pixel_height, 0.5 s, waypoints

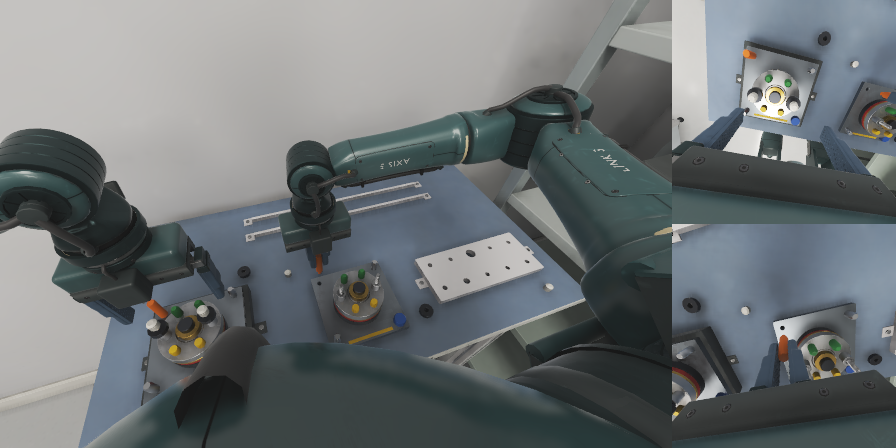R -34 424 292, 1 100 0, 95 -1 30, 13. L -222 338 165, 0 100 0, 95 0 31, 107. Base. Camera 528, 0 74 67, 100 0 0

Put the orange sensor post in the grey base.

R317268071500500501487 L173300190499500499500 B500500500
